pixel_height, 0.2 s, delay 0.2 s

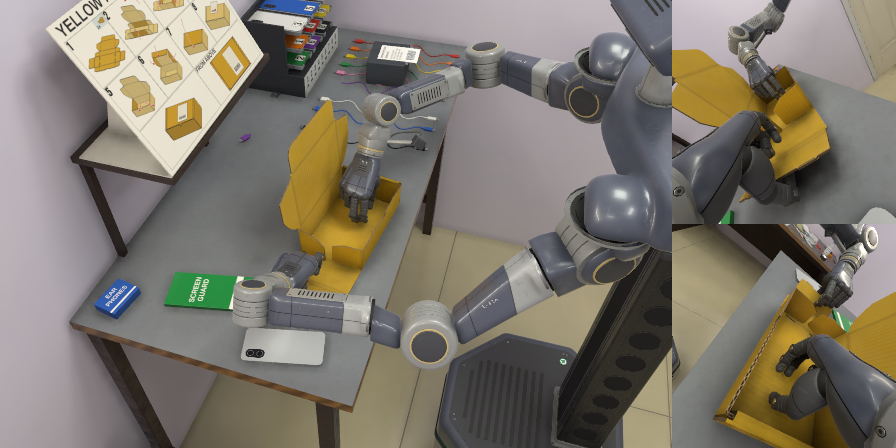R 49 988 976, 0 100 0, -43 1 -90, 30, tips 16 22 124, 23 66 125, 6 68 125, -10 41 65, -22 39 59. L -70 987 761, 14 94 31, -40 34 -85, 26, tips 16 -18 106, 16 -75 108, 7 -44 74, -10 -40 66, -21 -39 60. Base. Camera 1005, -1 73 69, 100 2 0

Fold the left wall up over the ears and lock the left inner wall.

R365214005499500500499t500502500i500502501m500501501r500500500l500500500 L313266059519500491499t500500500i500500500m500500500r500500500l500500500
